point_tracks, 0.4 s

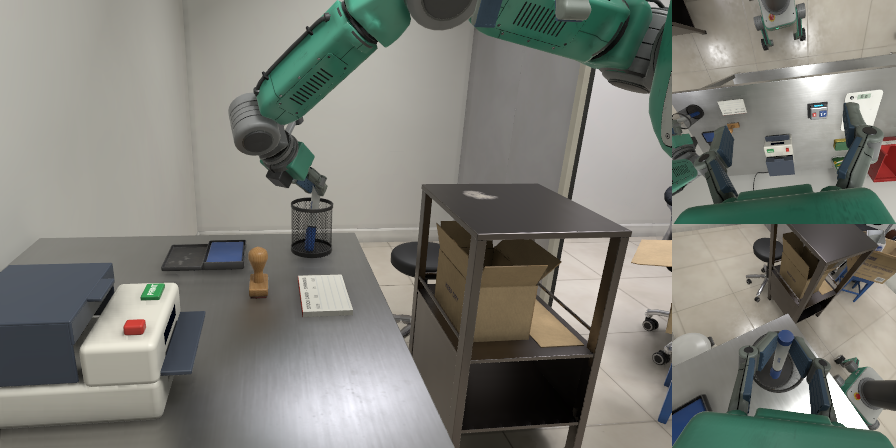R -41 -70 974, 41 40 82, 84 20 -51, 17. L 165 -177 452, -3 95 33, 22 32 -92, 116. Camera 1280, 3 -94 -33
0: (283.2, 154.7, 0.875)
1: (306.1, 184.8, 0.984)
2: (321.8, 188.0, 0.965)
10: (541.3, -134.6, 0.413)
11: (569.4, 20.3, 0.390)
12: (482.7, 26.3, 0.515)

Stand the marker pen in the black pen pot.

0: (283.1, 155.3, 0.875)
1: (298.8, 184.0, 0.992)
2: (329.1, 190.2, 0.956)
10: (540.9, -134.4, 0.414)
11: (569.1, 20.4, 0.390)
12: (482.5, 26.5, 0.515)
